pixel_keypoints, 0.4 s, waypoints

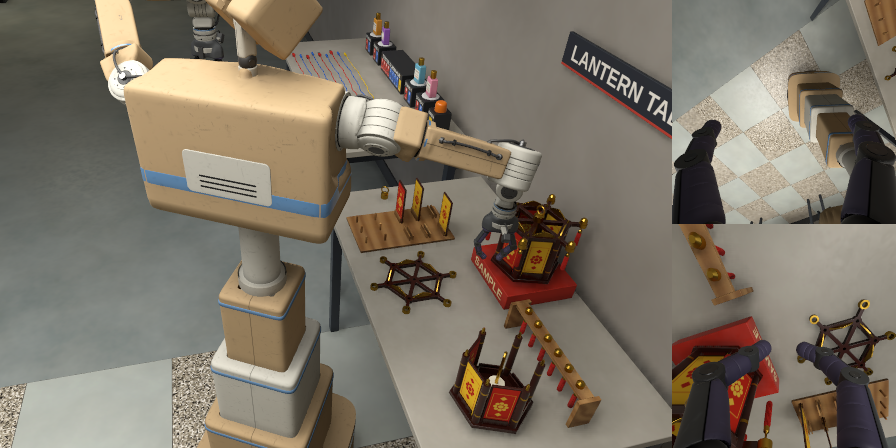R 433 87 1507, -3 79 62, -99 -9 7, 25, tips 0 -21 146, 0 20 146. L -354 -384 1544, -3 79 62, 96 20 -21, 126, tips 0 75 146, 0 -74 147. Base. Camera 1231, 2 -79 -62

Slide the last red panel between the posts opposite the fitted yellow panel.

R663495501663546500643544501t500500500i500500500 L371236501399304501353293501 B574553569
